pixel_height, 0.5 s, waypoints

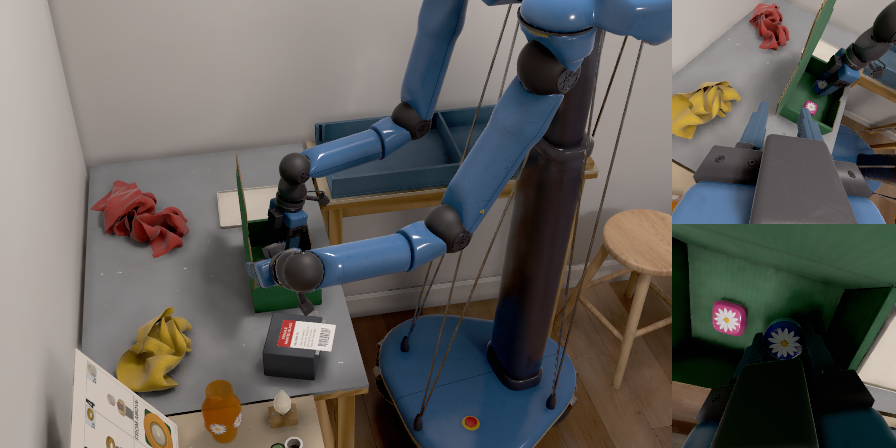R -133 1403 1588, -17 98 -12, -58 0 81, 55. L -153 1220 1331, -41 57 71, 86 -1 50, 44. Base. Camera 1446, 0 64 77, 100 0 0

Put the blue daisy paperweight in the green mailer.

R282253025500500500516 L262264226500500500500 B500500500
